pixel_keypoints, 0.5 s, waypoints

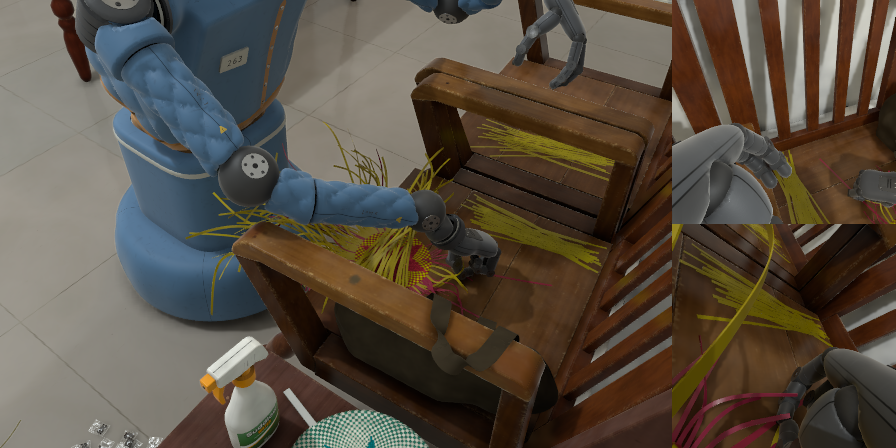R 263 100 1115, 9 80 59, 96 -23 15, 0, tips 17 42 106, 24 51 107, 6 45 63, -14 43 57. L 364 -278 1037, -47 79 39, -79 -58 21, 60, tips 17 -9 124, 27 -85 125, 6 -85 125, -16 -85 121. Camera 859, 0 -71 -71

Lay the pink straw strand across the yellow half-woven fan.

R633504502621578504634573505t501504498i500496498m500500500r500500500 L742176500682253500718285501t500500500i500500500m500500500r500500500
